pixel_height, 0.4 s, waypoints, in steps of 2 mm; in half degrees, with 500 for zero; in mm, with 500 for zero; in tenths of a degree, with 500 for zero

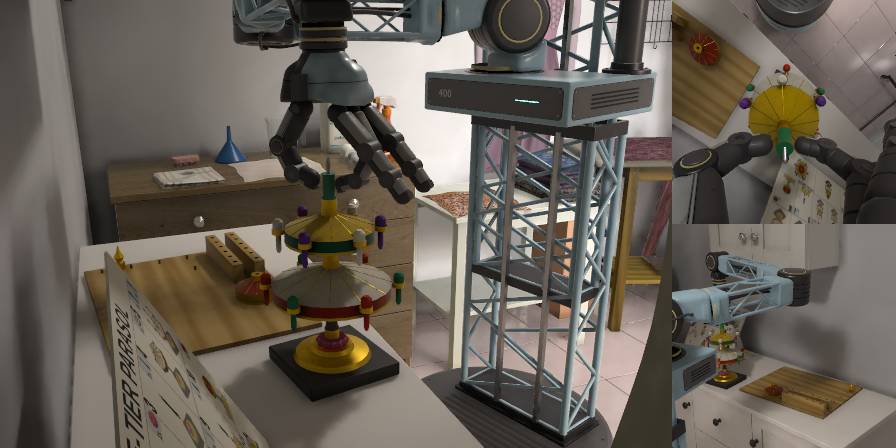R -15 214 848, 1 100 0, 86 -1 -52, 26, tips 0 -26 158, 30 125 157, 0 23 160, -30 125 157. Base. Camera 1283, -1 30 95, 100 2 0

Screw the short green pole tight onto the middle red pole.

R327186534499424500499t500500500i500500500m500499500r500500500 B500500500
